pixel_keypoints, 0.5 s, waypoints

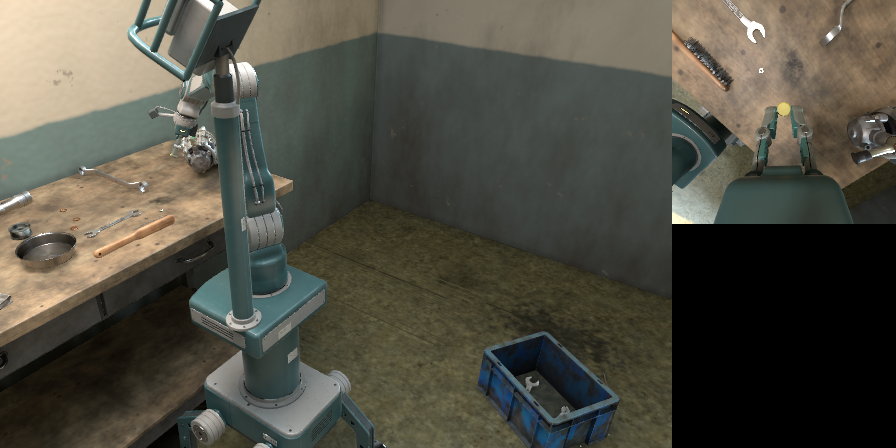R -501 -223 1761, -38 85 36, -24 -47 85, 14. Base. Camera 1748, 1 -87 -49

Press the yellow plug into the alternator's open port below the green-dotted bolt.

R383300561374351569375348562 B500500500
